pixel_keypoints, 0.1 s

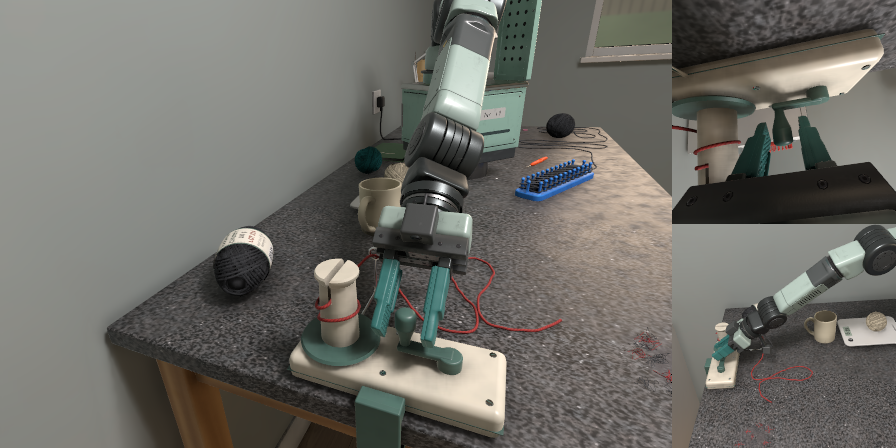R 67 100 367, -29 85 -43, 91 12 -39, 37. Camera 1069, -5 -91 -41

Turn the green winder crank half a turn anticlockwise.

R589495500534641505602663494
